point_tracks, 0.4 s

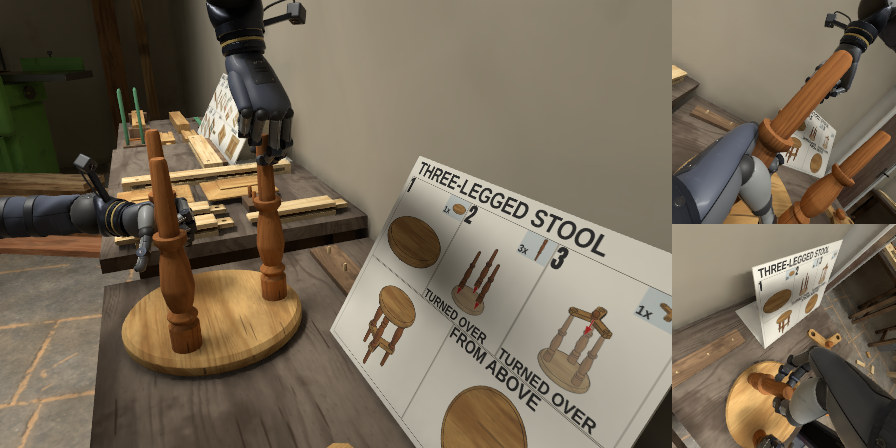R -108 -108 714, -22 76 61, 60 60 -53, 17, tips 13 31 124, 25 64 125, 3 60 124, -9 40 58, -22 40 52. L -239 15 736, 52 42 -75, -85 35 -39, 40, tips -24 21 107, 20 -35 74, 6 -32 78, -7 -25 79, -19 -29 84. Base. Camera 437, -2 -93 -37
0: (273.4, 73.1, 0.641)
1: (255.7, 143.8, 0.724)
2: (268.6, 156.5, 0.704)
3: (0.013, 0.031, 0.124)
4: (0.025, 0.064, 0.125)
5: (0.003, 0.060, 0.124)
6: (-0.009, 0.040, 0.058)
7: (-0.022, 0.040, 0.052)
10: (159.4, 202.3, 0.825)
11: (159.1, 239.8, 0.724)
12: (197.3, 226.0, 0.747)
13: (-0.024, 0.021, 0.107)
14: (0.020, -0.035, 0.074)
15: (0.006, -0.032, 0.078)
16: (-0.007, -0.025, 0.079)
17: (-0.019, -0.029, 0.084)
base: (0.000, 0.000, 0.000)

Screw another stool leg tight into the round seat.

0: (289.7, 71.9, 0.674)
1: (246.7, 144.1, 0.713)
2: (280.6, 156.7, 0.720)
3: (0.014, 0.019, 0.124)
4: (0.024, 0.074, 0.125)
5: (0.004, 0.074, 0.125)
6: (-0.009, 0.040, 0.061)
7: (-0.022, 0.040, 0.055)
10: (159.6, 204.7, 0.827)
11: (159.4, 242.2, 0.725)
12: (197.9, 228.1, 0.749)
13: (0.013, -0.001, 0.126)
14: (0.021, -0.067, 0.125)
15: (0.004, -0.064, 0.125)
16: (-0.013, -0.072, 0.122)
17: (-0.028, -0.074, 0.110)
